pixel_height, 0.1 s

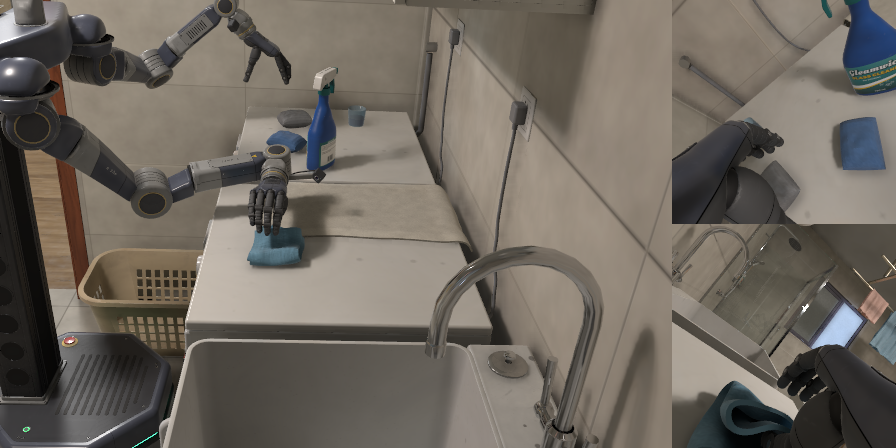R -96 693 1238, -1 70 -71, -1 -71 -70, 47, tips 15 15 124, 21 78 125, 4 78 125, -13 78 122, -28 80 109. L -176 566 1937, 0 100 0, -100 0 -4, 96, tips 15 12 123, 21 -106 124, 4 -106 125, -13 -107 122, -28 -104 102. Camera 744, 2 47 88, 100 -5 0

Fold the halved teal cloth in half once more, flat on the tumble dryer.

R273232049500500500490t500506500i500496500m500495500r500495500l500495500 L266078178500500500500
